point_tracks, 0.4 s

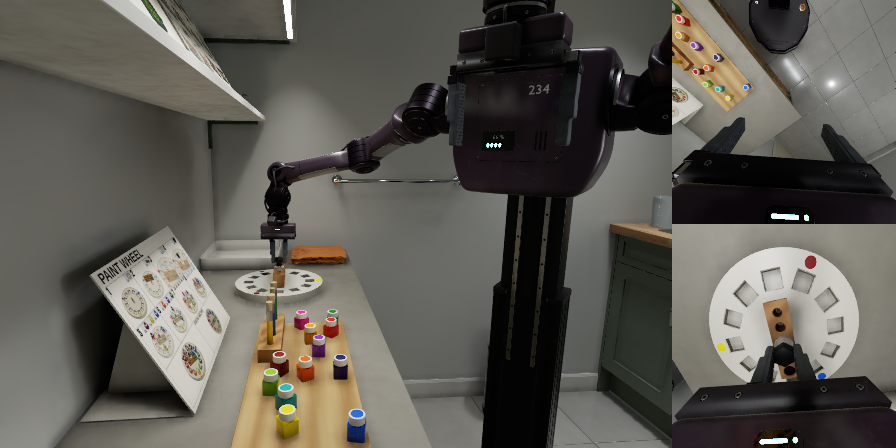R -190 118 1375, -1 98 18, -100 -1 0, 26. L 198 -104 483, -1 98 18, 78 12 -61, 110. Base. Camera 470, 1 -98 -18
0: (277.5, 222.9, 1.354)
1: (285.0, 258.3, 1.375)
2: (271.1, 258.2, 1.375)
10: (513.3, 24.7, 0.461)
11: (567.1, 133.7, 0.443)
12: (451.6, 135.1, 0.522)
base: (0.000, 0.000, 0.000)

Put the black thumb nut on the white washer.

0: (277.1, 222.6, 1.354)
1: (279.9, 258.4, 1.371)
2: (275.1, 257.5, 1.381)
10: (513.6, 24.5, 0.461)
11: (567.5, 133.5, 0.443)
12: (451.9, 135.0, 0.522)
